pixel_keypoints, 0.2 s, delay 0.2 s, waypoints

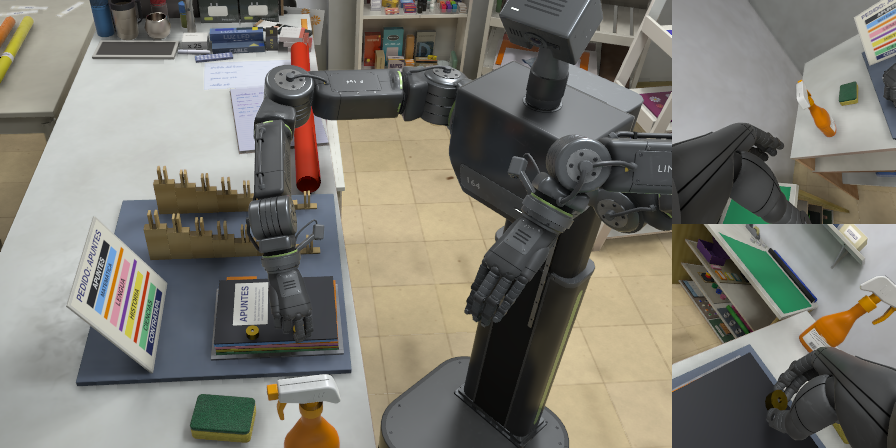R -65 180 1207, -2 74 67, 32 64 -70, 15, tips 13 26 104, 20 54 105, 5 53 105, -8 34 54, -18 33 49. L 216 92 940, -1 75 66, 75 -43 50, 81, tips 13 10 103, 18 -89 104, 3 -90 105, -11 -90 102, -24 -88 86. Base. Camera 990, 1 -75 -66

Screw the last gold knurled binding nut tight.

R461580501466647496460658505t502522492i499488496m500488496r500500497l501500497 L674500500682574500634627500 B500500500
